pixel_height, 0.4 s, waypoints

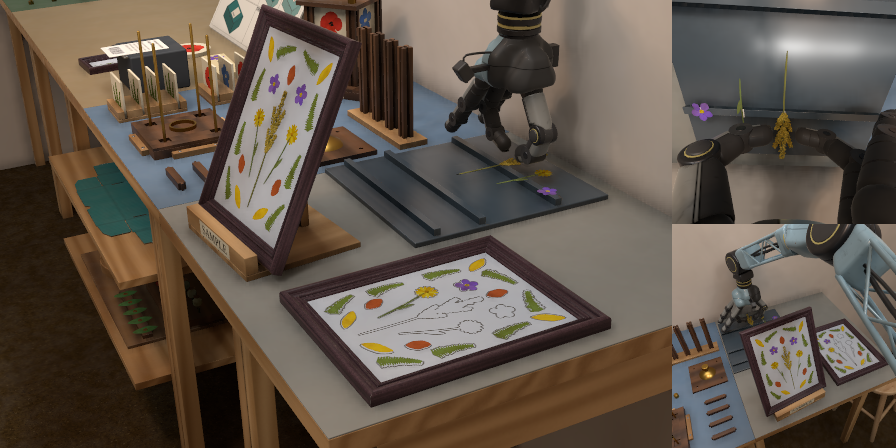R 234 527 1299, -1 100 0, -41 0 91, 26, tips 0 -26 158, 30 122 159, 0 24 160, -30 124 157. Camera 560, -2 44 90, 100 4 0

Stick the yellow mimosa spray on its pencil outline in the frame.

R512158023500500500501t500500500i500503497m500500500r500500500
